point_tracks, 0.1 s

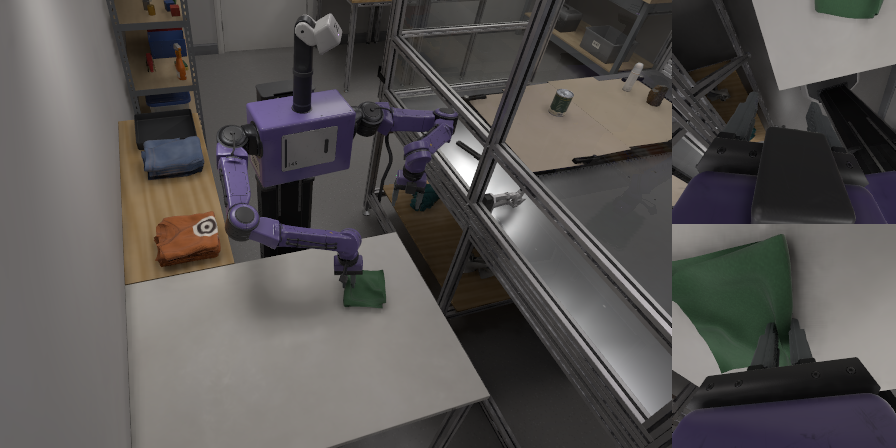R 44 205 1671, 3 71 70, -100 2 2, 19. L 241 -74 1665, -8 71 70, -99 -13 2, 71. Base. Camera 1329, 7 -71 -70
0: (347.2, 259.4, 1.586)
1: (353.2, 282.1, 1.670)
2: (341.9, 282.3, 1.671)
10: (411.2, 174.6, 1.581)
11: (391.7, 200.0, 1.666)
12: (417.8, 203.3, 1.664)
base: (0.000, 0.000, 0.000)

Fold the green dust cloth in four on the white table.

0: (347.1, 259.5, 1.586)
1: (353.6, 282.2, 1.670)
2: (341.2, 282.4, 1.671)
10: (411.4, 174.7, 1.581)
11: (391.9, 200.1, 1.666)
12: (417.9, 203.4, 1.664)
